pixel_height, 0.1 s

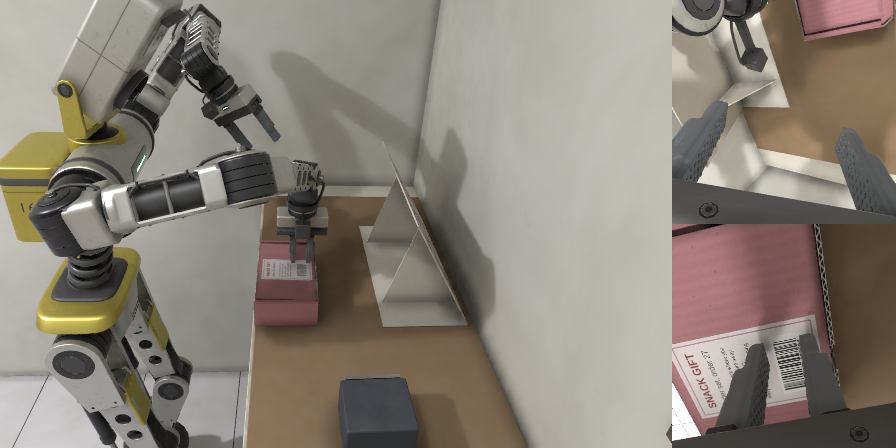R -42 708 1000, -1 100 0, 100 1 9, 24. L -143 468 1102, 57 82 5, -75 50 44, 80. Base. Camera 808, 3 52 85, 100 -6 0

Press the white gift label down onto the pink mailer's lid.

R298260086500500501500 L259140339 B500500500
